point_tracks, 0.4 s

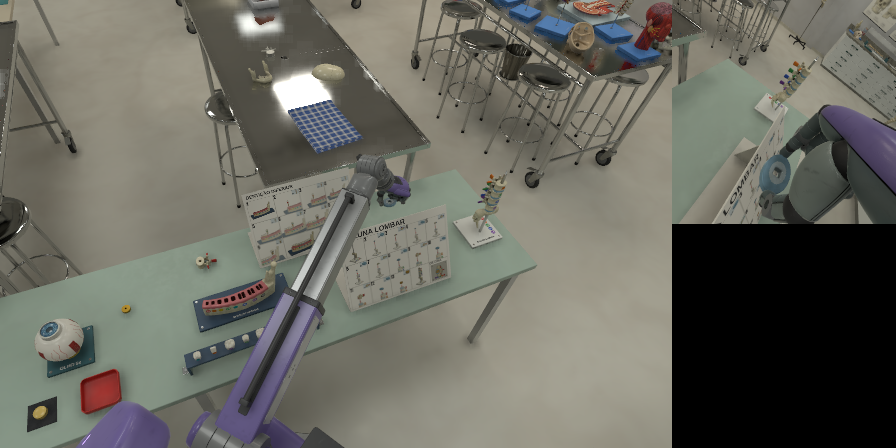R 175 -76 1374, -9 59 80, 92 -26 29, 21, tips 15 16 122, 15 73 123, 7 32 73, -8 29 66, -17 31 58. Base. Camera 1390, 3 -65 -76
0: (397.7, 173.8, 1.277)
1: (384.2, 200.9, 1.368)
2: (395.6, 197.7, 1.380)
3: (0.015, 0.016, 0.122)
4: (0.015, 0.073, 0.123)
5: (0.007, 0.032, 0.073)
6: (-0.008, 0.029, 0.066)
7: (-0.017, 0.031, 0.058)
base: (0.000, 0.000, 0.000)

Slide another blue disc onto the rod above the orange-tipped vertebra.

0: (398.1, 173.8, 1.278)
1: (386.6, 200.3, 1.371)
2: (393.8, 198.4, 1.378)
3: (0.016, 0.024, 0.121)
4: (0.016, 0.064, 0.122)
6: (-0.008, 0.029, 0.065)
7: (-0.017, 0.030, 0.060)
base: (-0.034, -0.044, -0.005)
